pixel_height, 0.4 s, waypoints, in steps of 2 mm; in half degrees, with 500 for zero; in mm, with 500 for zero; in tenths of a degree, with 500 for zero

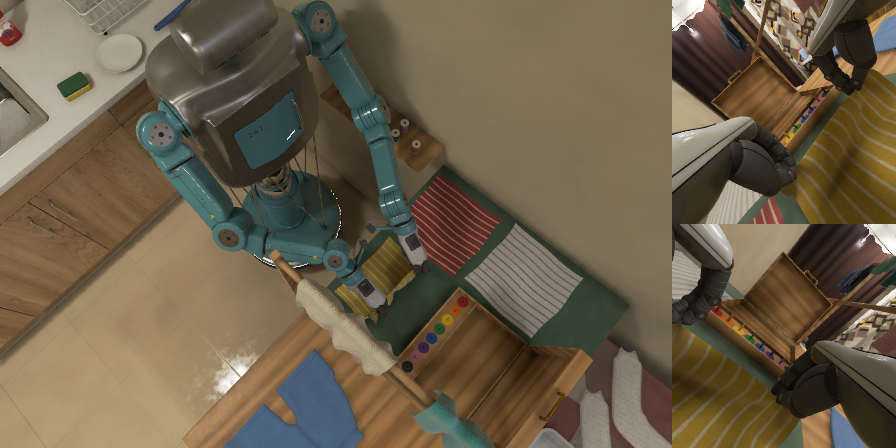R 48 1346 249, 18 96 -21, 62 -28 -73, 0, tips 10 47 121, 21 50 124, 5 56 125. L 160 1348 362, 15 96 -24, -49 28 83, 0, tips 16 -43 122, 22 -56 124, 4 -54 124. Base. Camera 2226, -5 94 35, 100 6 0

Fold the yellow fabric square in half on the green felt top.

R370298440504500504500t509526486i499482490m500487494 L407260439505501503500t501492497i499508497m500501500
